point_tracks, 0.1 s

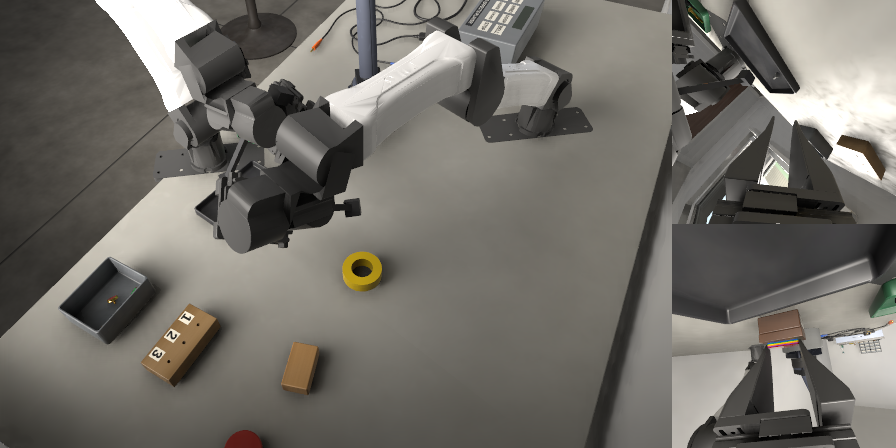R -52 -130 872, 68 -2 73, -58 -61 53, 38. L -116 -5 729, -66 8 75, -3 99 -13, 25. Camera 652, -5 -61 -79
0: (247.7, 140.1, 0.785)
1: (313.9, 156.3, 0.857)
2: (295.3, 138.3, 0.887)
10: (305.2, 211.6, 0.640)
11: (253.0, 235.0, 0.727)
12: (254.5, 204.0, 0.732)

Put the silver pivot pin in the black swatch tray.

0: (247.7, 140.1, 0.785)
1: (313.2, 155.7, 0.858)
2: (295.8, 138.8, 0.887)
10: (320.8, 211.5, 0.622)
11: (264.0, 234.1, 0.708)
12: (266.3, 202.6, 0.714)
